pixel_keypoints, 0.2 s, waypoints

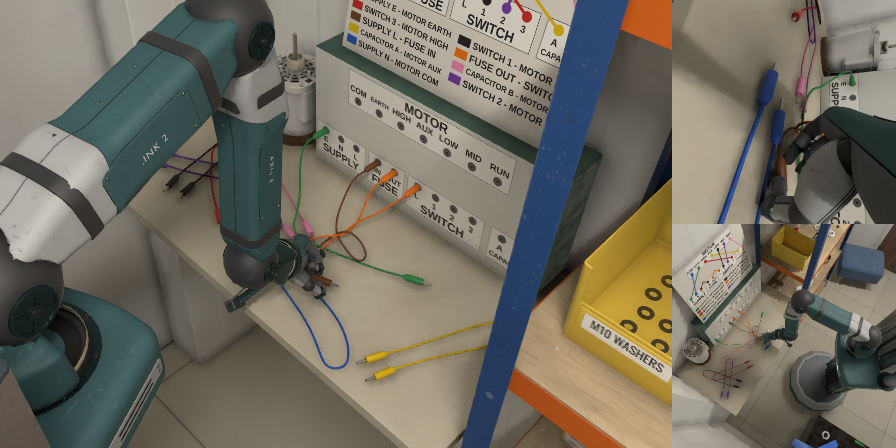R -20 95 1217, 57 56 60, -8 -69 72, 8, tips 18 31 106, 18 64 108, 6 43 73. Base. Camera 1717, 1 -72 -70

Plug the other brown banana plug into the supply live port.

R442527499487592501486577498t499499500i500500499m500501501 B500500500
